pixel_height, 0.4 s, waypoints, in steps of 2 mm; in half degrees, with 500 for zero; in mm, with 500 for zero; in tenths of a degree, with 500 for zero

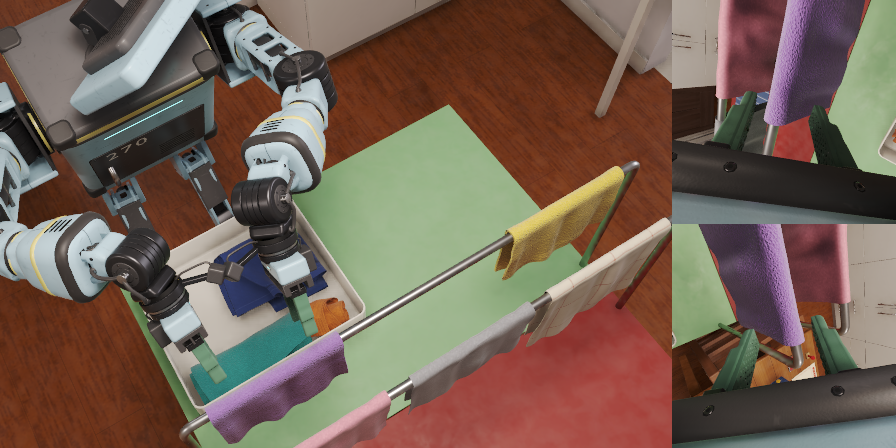R -239 1119 380, 41 77 -49, 40 -64 -66, 53. L -102 1126 455, 24 76 -60, -39 64 66, 53. Base. Camera 2372, -4 87 49, 100 4 0

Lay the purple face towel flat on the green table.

R219380615499500500491 L309339608500499500491 B500500500
